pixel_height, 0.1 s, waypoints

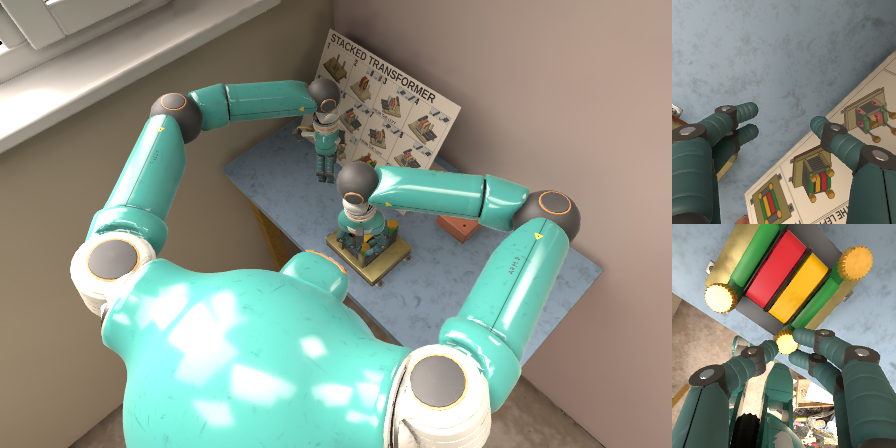R 16 805 456, 5 100 3, 99 -4 -11, 11, tips 0 -14 144, 12 16 146, -12 12 145. L -61 840 709, 0 100 0, 20 0 98, 49, tips 0 34 146, 12 -32 147, -12 -32 147. Base. Camera 916, -5 84 54, 100 6 0

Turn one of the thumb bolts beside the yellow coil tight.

R363245110503553502489t500527484i500476490m500479489 L330167076500500500501t500500500i500500500m500499500
